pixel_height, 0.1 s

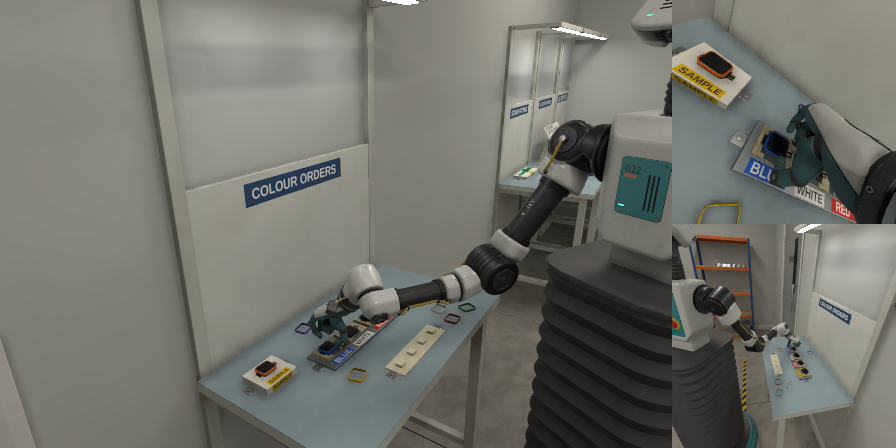R -41 659 980, 0 100 0, -79 0 62, 26, tips 16 19 107, 16 75 108, 6 43 74, -10 40 66, -22 39 60. Base. Camera 694, -1 33 95, 100 4 0

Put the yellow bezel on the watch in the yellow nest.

R335342049500491500504t499497500i499503500m500500500r500500500l500500500 B500500500
